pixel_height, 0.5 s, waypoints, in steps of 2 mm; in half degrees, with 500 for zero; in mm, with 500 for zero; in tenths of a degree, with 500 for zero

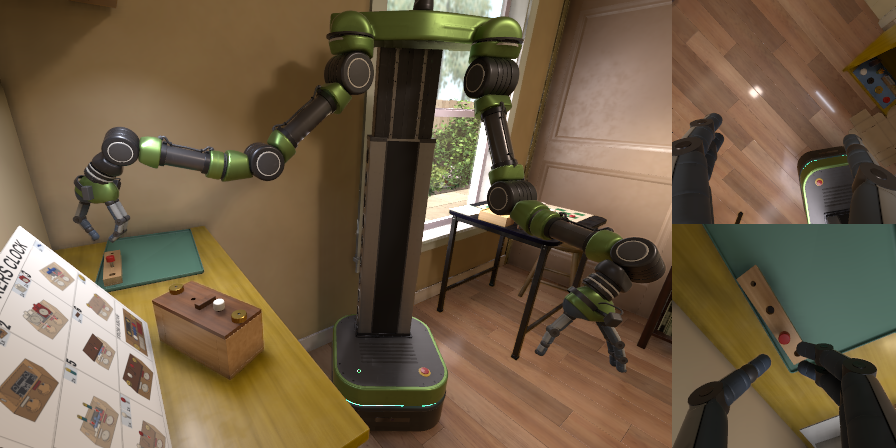R -580 321 752, -3 100 -3, 99 4 12, 28, tips 0 -23 145, 12 22 146, -12 22 147. L 547 491 554, -5 97 -22, -97 0 24, 126, tips 0 75 145, 12 -74 147, -12 -74 147. Base. Camera 1258, 1 34 94, 100 -3 0

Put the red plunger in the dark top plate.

R108255438504502494499t500500500i500500500m500500500 L578355383500500500500 B500500500
